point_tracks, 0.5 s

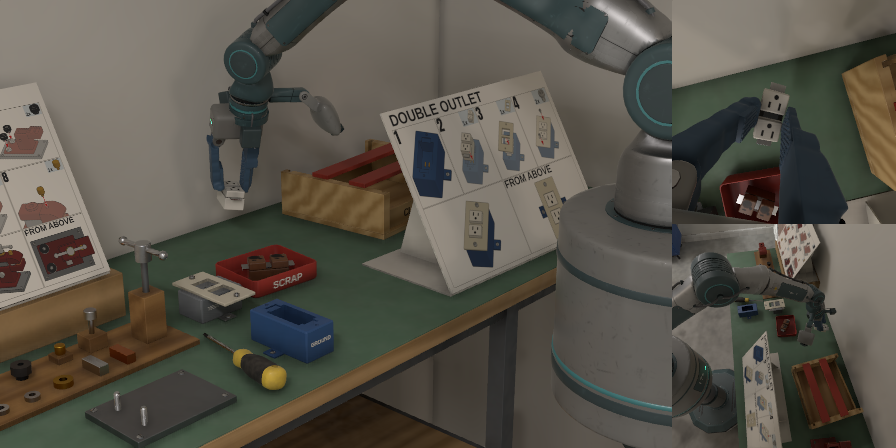R -164 -72 1937, -13 80 59, 96 -5 28, 30. Base. Camera 1555, -1 -94 -34
0: (245.7, 122.2, 1.867)
1: (225.8, 181.8, 1.930)
2: (254.3, 180.7, 1.944)
base: (0.000, 0.000, 0.000)

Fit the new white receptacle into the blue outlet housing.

0: (251.1, 92.3, 1.754)
1: (221.3, 152.1, 1.817)
2: (241.4, 161.3, 1.812)
